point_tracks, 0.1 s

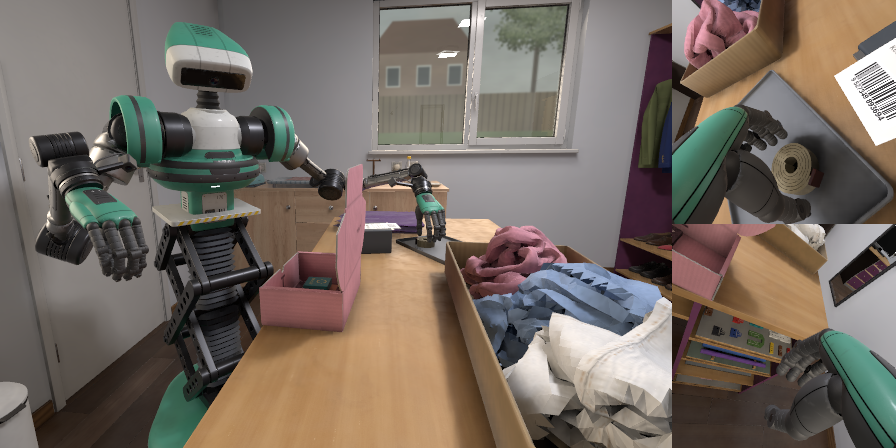R -349 72 599, 2 98 19, 88 7 -46, 36, tips 14 21 124, 21 72 125, 4 73 125, -12 73 122, -27 75 109. L 293 37 1195, 2 98 20, -19 -19 96, 73, tips 15 -2 125, 21 -91 125, 4 -91 125, -12 -92 122, -27 -92 108. Base. Camera 1131, -1 -98 -21
0: (112.8, 194.3, 0.576)
1: (112.6, 264.9, 0.611)
2: (133.5, 269.1, 0.586)
3: (0.014, 0.021, 0.124)
4: (0.021, 0.072, 0.125)
5: (0.004, 0.073, 0.125)
6: (-0.012, 0.073, 0.122)
7: (-0.027, 0.075, 0.109)
10: (425.4, 197.8, 1.171)
11: (418.3, 231.1, 1.240)
12: (430.5, 237.4, 1.150)
13: (0.015, -0.002, 0.125)
14: (0.021, -0.091, 0.125)
15: (0.004, -0.091, 0.125)
16: (-0.012, -0.092, 0.122)
17: (-0.027, -0.092, 0.108)
base: (0.000, 0.000, 0.000)

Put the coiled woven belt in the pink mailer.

0: (112.8, 194.3, 0.576)
1: (112.6, 264.9, 0.612)
2: (133.6, 269.1, 0.586)
4: (0.021, 0.073, 0.125)
10: (425.2, 201.6, 1.174)
11: (418.3, 234.7, 1.242)
12: (430.4, 241.1, 1.152)
17: (-0.027, -0.093, 0.108)
